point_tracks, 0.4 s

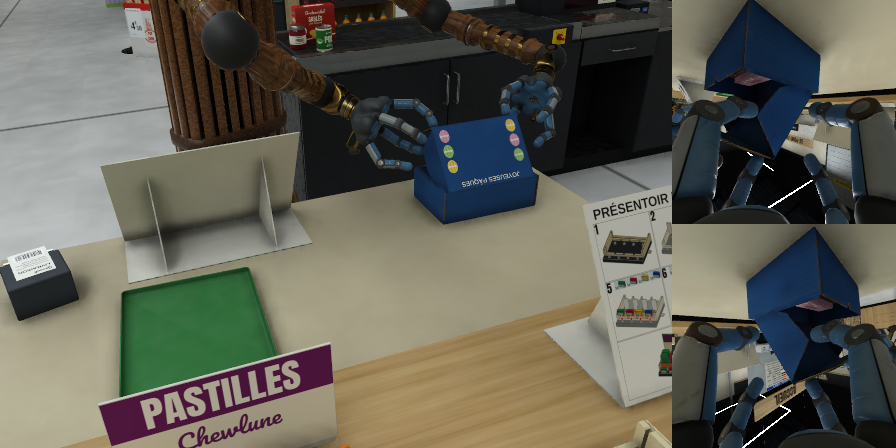R 202 -196 1484, 86 49 -14, 50 -86 6, 101, tips 0 -60 179, 62 2 179, 1 61 179, -60 0 179. L 480 -252 1554, -44 75 -50, 74 61 27, 101, tips 0 60 179, 61 -1 180, -1 -61 179, -60 0 179. Base. Camera 735, -5 -87 -49
0: (374.9, 120.3, 1.501)
1: (405.1, 164.2, 1.480)
2: (429.5, 122.1, 1.487)
3: (0.000, -0.060, 0.179)
4: (0.062, 0.002, 0.179)
5: (0.001, 0.061, 0.179)
6: (-0.060, 0.000, 0.179)
10: (534.3, 95.1, 1.613)
11: (537.0, 140.4, 1.570)
12: (506.0, 109.5, 1.537)
13: (0.000, 0.060, 0.179)
14: (0.061, -0.001, 0.180)
15: (-0.001, -0.061, 0.179)
16: (-0.060, 0.000, 0.179)
base: (0.000, 0.000, 0.000)

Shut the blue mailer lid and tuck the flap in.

0: (373.6, 121.9, 1.511)
1: (402.9, 166.2, 1.499)
2: (427.3, 125.9, 1.500)
3: (0.000, -0.059, 0.179)
4: (0.060, 0.001, 0.179)
5: (0.003, 0.057, 0.179)
10: (532.1, 96.8, 1.625)
11: (532.3, 143.2, 1.591)
12: (503.5, 113.1, 1.552)
13: (0.000, 0.061, 0.179)
14: (0.060, -0.001, 0.179)
15: (0.000, -0.059, 0.179)
16: (-0.059, 0.000, 0.179)
